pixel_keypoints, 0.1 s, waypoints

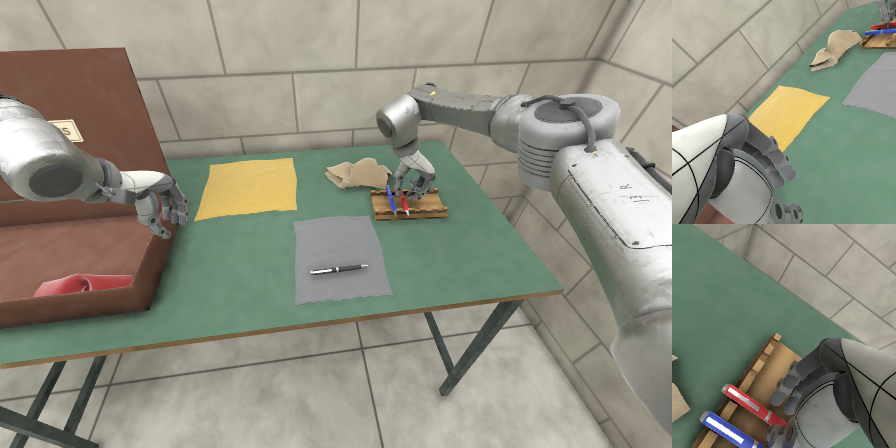R 193 -85 823, -23 71 66, 97 13 20, 20, tips 16 32 134, 26 68 136, 7 69 136, -11 43 71. L -318 2 576, 0 72 69, -21 67 -71, 25, tips 15 -30 135, 25 -71 135, 7 -71 135, -11 -72 131. Base. Camera 1373, 0 -73 -69

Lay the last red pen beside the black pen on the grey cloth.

R585404513559458511576461513t500500500i500500500m500499500r500500500 L310423501328513496344488504t500500500i500500500m500501500 B500500500
